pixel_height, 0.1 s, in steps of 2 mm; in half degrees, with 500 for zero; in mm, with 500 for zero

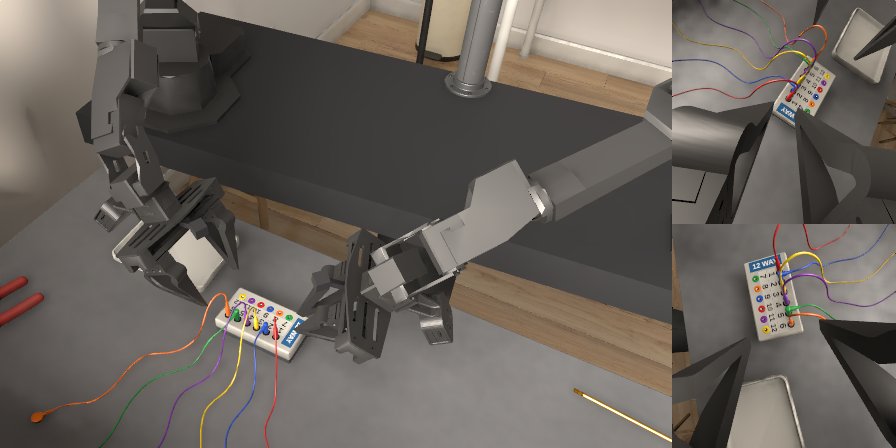R -125 590 480, 46 85 -25, -44 -3 -90, 66. L -8 581 415, -64 76 11, 10 -5 99, 21. Camera 1463, 3 71 70, 100 -4 0

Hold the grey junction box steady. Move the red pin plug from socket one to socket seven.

R223288427501499499500 L297323434497501501500
